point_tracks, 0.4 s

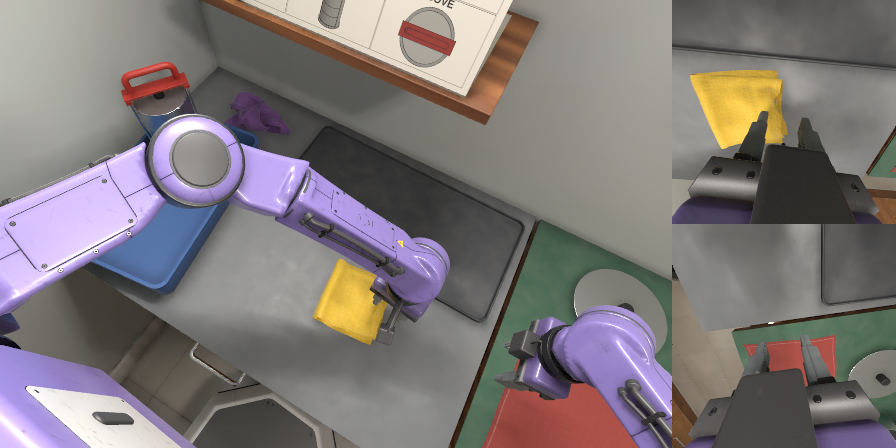R 278 222 625, -11 41 90, 47 -78 41, 46. L 105 157 758, -7 44 90, 80 56 -22, 44. Base. Camera 798, 4 -45 -89
0: (557.8, 354.8, 0.517)
1: (504.4, 382.8, 0.612)
2: (516.2, 344.1, 0.639)
10: (403.9, 286.7, 0.651)
11: (404.0, 315.3, 0.751)
12: (376.2, 295.0, 0.765)
base: (0.000, 0.000, 0.000)

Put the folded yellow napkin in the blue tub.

0: (557.7, 354.8, 0.517)
1: (504.4, 382.8, 0.612)
2: (516.1, 344.1, 0.639)
10: (394.3, 273.1, 0.652)
11: (392.6, 307.5, 0.748)
12: (372.9, 279.9, 0.770)
